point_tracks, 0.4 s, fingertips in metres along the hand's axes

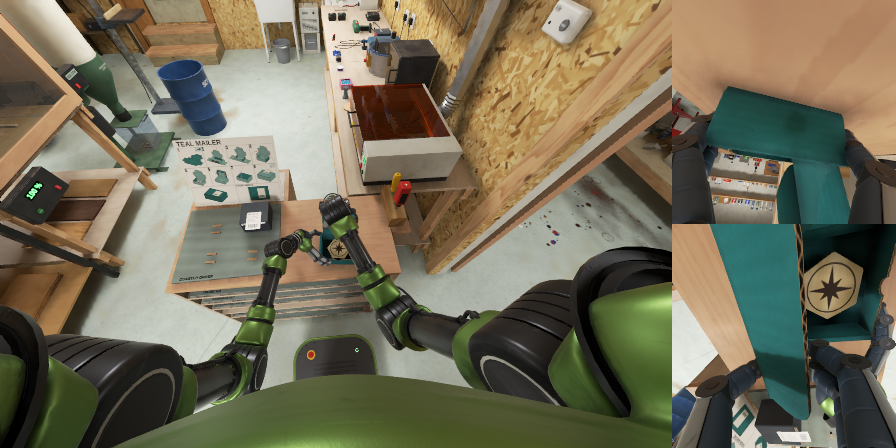R -31 -14 890, -15 40 90, -7 91 -42, 14, tips 0 -15 143, 12 17 145, -12 14 144. L -46 100 939, 70 31 64, -17 -80 57, 120, tips 0 68 146, 12 -68 146, -12 -70 146. Base. Camera 1761, 0 -53 -85
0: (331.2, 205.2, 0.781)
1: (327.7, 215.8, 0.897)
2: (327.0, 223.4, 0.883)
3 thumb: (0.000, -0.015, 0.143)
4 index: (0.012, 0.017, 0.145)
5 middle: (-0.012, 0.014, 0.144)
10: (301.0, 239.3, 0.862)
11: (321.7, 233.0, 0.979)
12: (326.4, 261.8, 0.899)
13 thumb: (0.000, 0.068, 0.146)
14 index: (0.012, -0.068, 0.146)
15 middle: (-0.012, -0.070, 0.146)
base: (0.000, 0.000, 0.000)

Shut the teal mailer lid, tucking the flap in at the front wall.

0: (332.0, 193.9, 0.790)
1: (332.9, 215.3, 0.888)
2: (331.5, 221.7, 0.862)
3 thumb: (0.000, -0.016, 0.142)
4 index: (0.012, 0.019, 0.145)
5 middle: (-0.012, 0.016, 0.145)
10: (300.9, 239.2, 0.864)
11: (321.9, 234.4, 0.976)
12: (326.1, 260.0, 0.904)
13 thumb: (0.000, 0.044, 0.150)
14 index: (0.012, -0.051, 0.150)
15 middle: (-0.012, -0.049, 0.151)
